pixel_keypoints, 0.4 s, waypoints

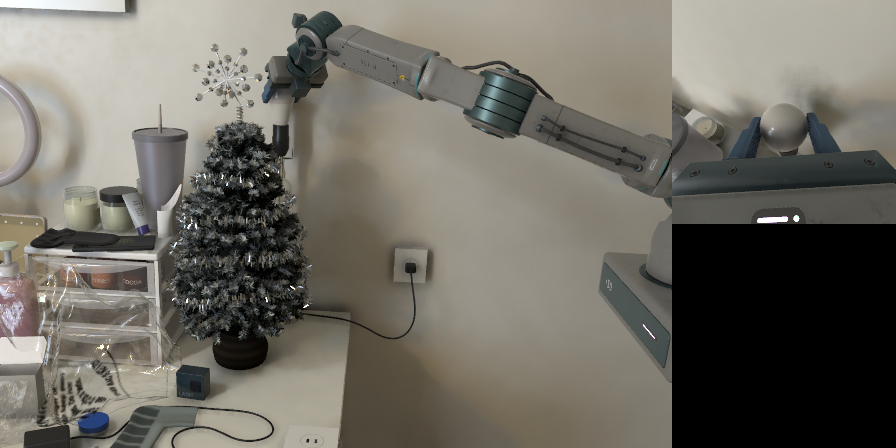R -114 -265 1440, -38 33 86, 90 -9 43, 55. Camera 668, 4 -96 -29

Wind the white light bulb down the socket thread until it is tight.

R462266499425311499465310501
